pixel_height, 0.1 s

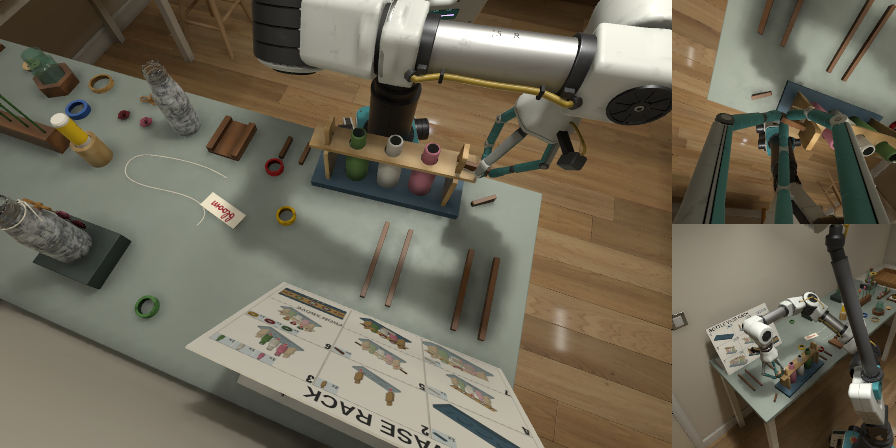R 258 522 340, -13 99 9, -89 -15 42, 8, tips 0 -11 198, 9 5 198, -9 5 198. Base. Camera 656, -2 91 41, 100 2 0

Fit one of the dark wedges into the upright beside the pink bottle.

R484165134500484501492t500502499i493497497m508498497 B500500500
